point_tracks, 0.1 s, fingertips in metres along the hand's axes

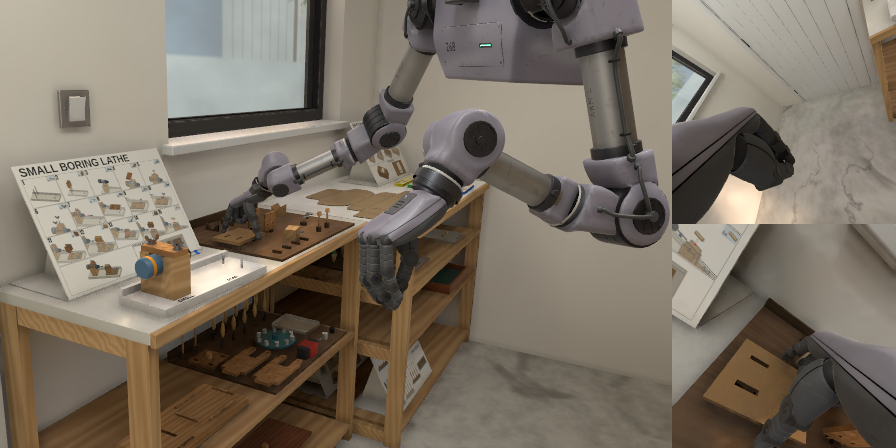R -267 23 1726, -5 97 25, -86 -17 49, 71, tips 15 -12 123, 26 105 125, 5 43 74, -11 40 66, -27 37 60. L 68 93 776, 4 99 11, 97 -6 25, 0, tips 14 -41 123, 21 -51 125, 5 -50 125, -11 -51 122, -29 -52 109. Base. Camera 493, 4 -97 -25
0: (241.2, 189.5, 1.695)
1: (253.5, 233.9, 1.704)
2: (228.4, 228.1, 1.748)
3 thumb: (0.015, -0.012, 0.123)
4 index: (0.026, 0.105, 0.125)
5 middle: (0.005, 0.043, 0.074)
6 ring: (-0.011, 0.040, 0.066)
7 little: (-0.027, 0.037, 0.060)
10: (385.9, 202.0, 0.763)
11: (395.8, 295.2, 0.779)
12: (381.0, 296.6, 0.774)
13 thumb: (0.014, -0.041, 0.123)
14 index: (0.021, -0.051, 0.125)
15 middle: (0.005, -0.050, 0.125)
16 ring: (-0.011, -0.051, 0.122)
17 little: (-0.029, -0.052, 0.109)
base: (0.000, 0.000, 0.000)

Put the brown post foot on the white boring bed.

0: (241.4, 189.5, 1.695)
1: (253.4, 233.8, 1.704)
2: (228.9, 228.2, 1.748)
3 thumb: (0.015, -0.010, 0.124)
4 index: (0.026, 0.103, 0.126)
10: (386.0, 202.1, 0.763)
11: (396.1, 295.2, 0.779)
12: (381.0, 296.7, 0.774)
13 thumb: (0.015, -0.044, 0.123)
14 index: (0.021, -0.050, 0.124)
15 middle: (0.005, -0.049, 0.125)
